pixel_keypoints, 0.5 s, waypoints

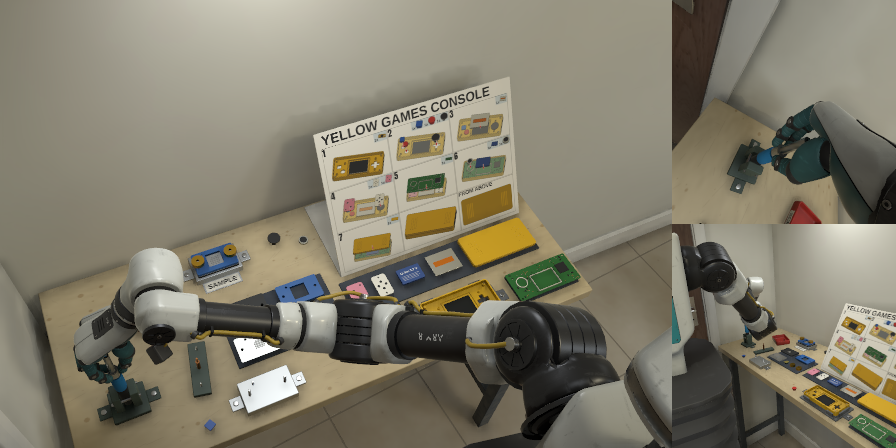R -355 232 1123, -3 60 80, -94 25 -23, 8, tips 15 35 124, 25 58 126, 6 59 125, -10 41 58, -21 40 52. Base. Camera 1993, 4 -59 -80

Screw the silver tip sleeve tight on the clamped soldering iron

R260664500282721494274710507t503514495i498491497m500493497r500501498l500501499 B500500501
